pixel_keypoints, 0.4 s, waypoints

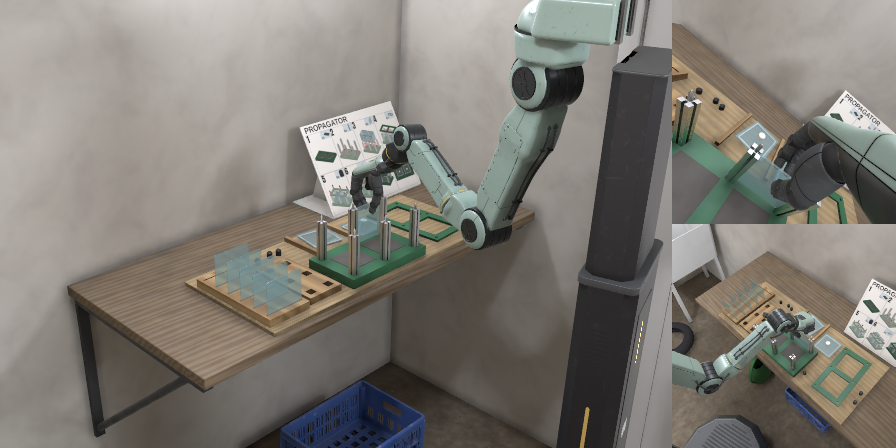R 88 -51 2317, -1 89 45, -71 -32 62, 15, tips 19 39 149, 31 73 150, 8 73 150, -13 48 79. Base. Camera 1913, 0 -91 -41

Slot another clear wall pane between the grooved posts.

R519387481523451481514445481t500500500i500499500m500500500r500500500
